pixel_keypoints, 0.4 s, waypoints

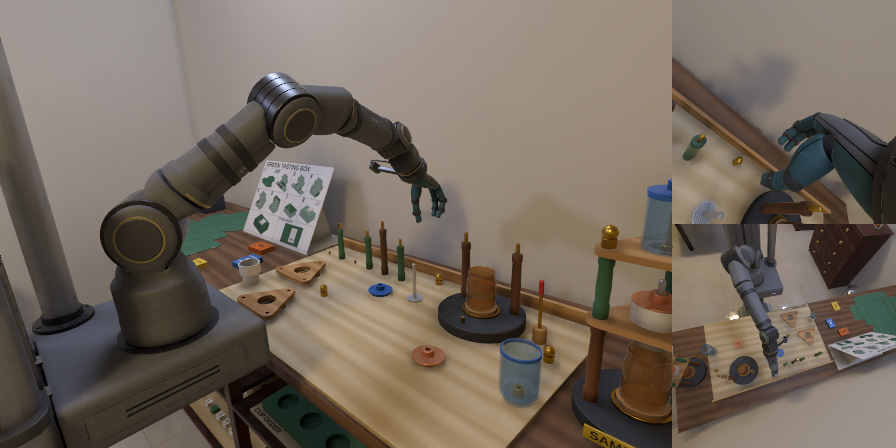R 216 -22 979, 9 95 29, 83 -24 51, 43, tips 12 12 105, 18 67 105, 4 67 106. Base. Camera 492, -8 -95 -30

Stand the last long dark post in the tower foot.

R545416607539487600556479608t500502500i500499500m500499500 B500500500
